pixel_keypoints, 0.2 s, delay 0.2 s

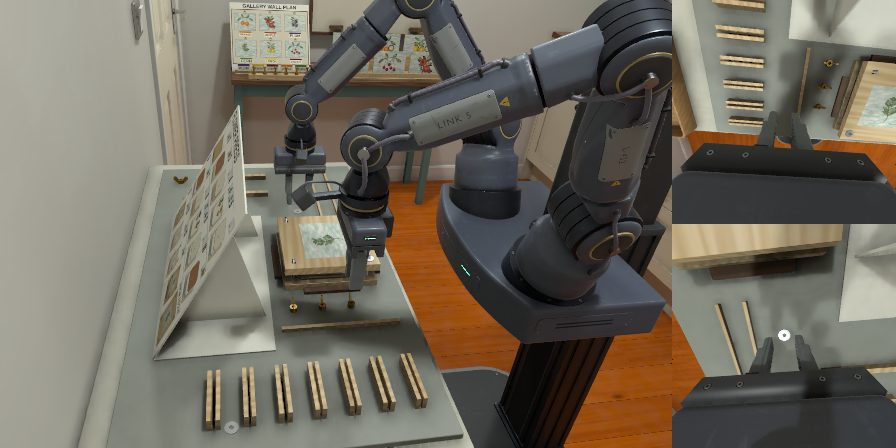R -87 -60 1224, -7 85 53, -98 4 -18, 31. L 28 79 812, -7 84 53, -18 -54 82, 20. Base. Camera 656, 7 -84 -53

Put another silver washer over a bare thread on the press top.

R463391501 L525475501515563500520587500 B500500500
